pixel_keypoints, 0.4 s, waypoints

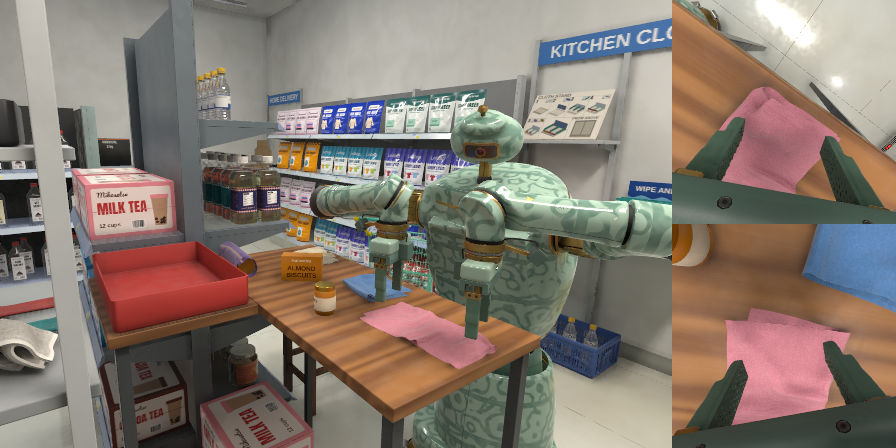R 116 144 883, -2 98 20, 53 -16 83, 74. L 253 177 725, -1 98 19, -53 16 -83, 73. Base. Camera 374, 2 -98 -20

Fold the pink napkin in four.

R550513486547606483549584491 L655541514655651509645622517 B500500500
